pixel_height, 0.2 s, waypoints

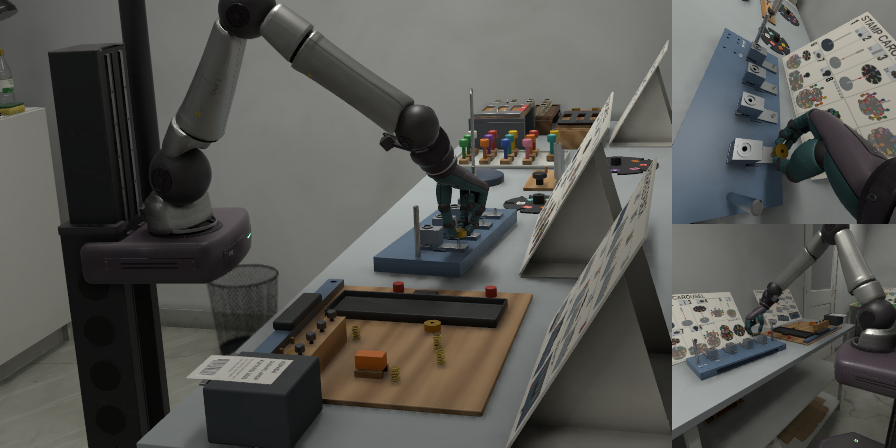R 195 499 1820, 0 100 0, 75 0 66, 16, tips 15 31 124, 23 61 125, 6 62 125, -10 43 56, -22 42 51. Base. Camera 568, -2 25 97, 100 6 0

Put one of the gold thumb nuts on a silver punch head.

R457229069503500498485t503528489i497485494m500485493r501499501l501499501 B500500500
